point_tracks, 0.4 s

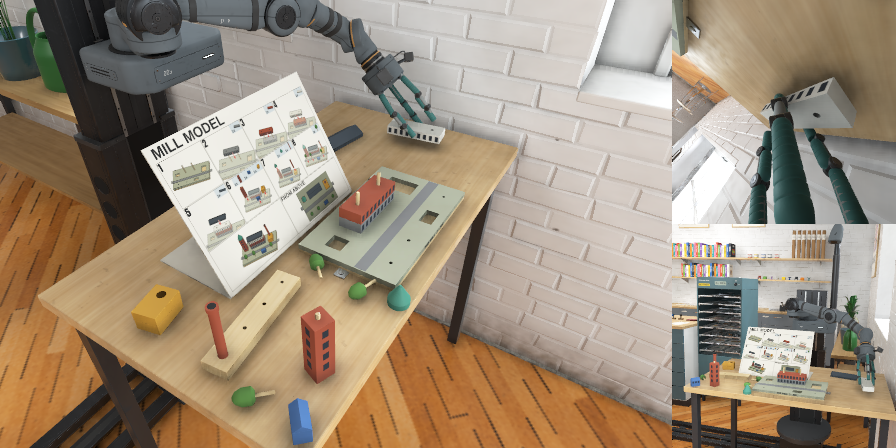R 232 -275 1321, 64 75 19, -63 37 68, 63. Base. Camera 650, 0 -79 -61
0: (392.6, 88.2, 1.298)
1: (431.0, 115.1, 1.293)
2: (408.4, 130.6, 1.349)
base: (0.000, 0.000, 0.000)

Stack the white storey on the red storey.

0: (391.5, 81.9, 1.273)
1: (430.0, 109.4, 1.275)
2: (409.2, 124.0, 1.323)
